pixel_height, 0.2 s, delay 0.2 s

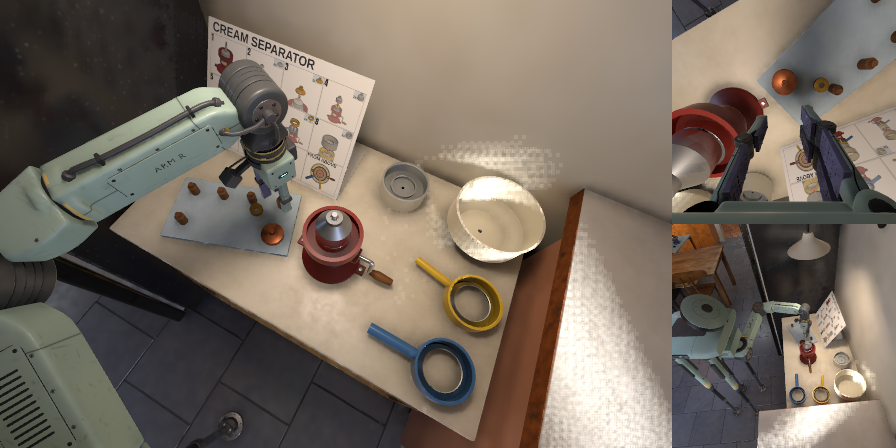R -94 531 320, 0 100 0, -62 0 78, 42. Base. Camera 690, 4 90 44, 100 -4 0

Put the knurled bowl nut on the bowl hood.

R260192125500429500500 B500500500
